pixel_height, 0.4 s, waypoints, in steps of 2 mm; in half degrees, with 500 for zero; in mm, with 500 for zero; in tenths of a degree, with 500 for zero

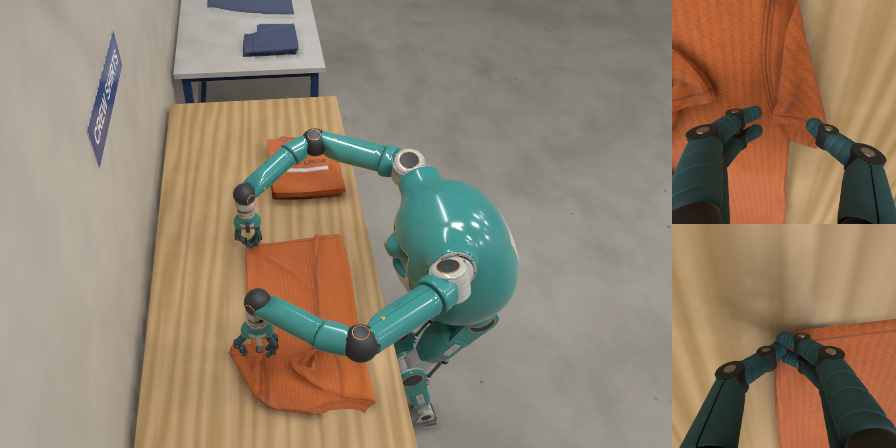R -257 1541 1393, 0 100 2, 99 0 15, 0, tips 0 -5 145, 12 1 147, -12 4 145. L -187 1506 937, -8 100 -1, -99 -8 -14, 49, tips 0 34 145, 12 -32 148, -12 -32 147. Base. Camera 2375, 2 72 70, 100 -3 0

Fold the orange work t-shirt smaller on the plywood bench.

R249242417500500499500t500528482i500477486m500480489 L256350433500500500497t500499500i500501499m500501500 B501500500
